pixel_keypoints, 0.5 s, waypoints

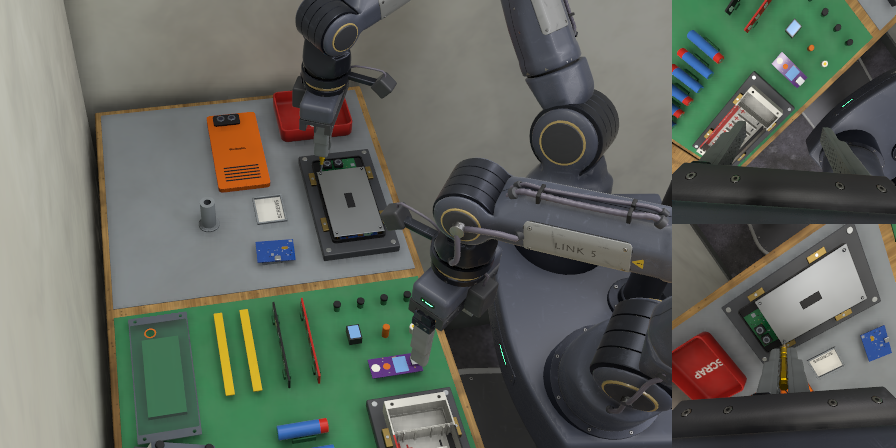R -20 -120 1424, -4 67 74, -24 72 -66, 7. L 130 126 1122, -5 67 74, 64 -55 53, 88. Base. Camera 1069, 4 -67 -74

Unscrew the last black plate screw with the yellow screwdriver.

R489290502487375500484390502 L621560500 B500500500
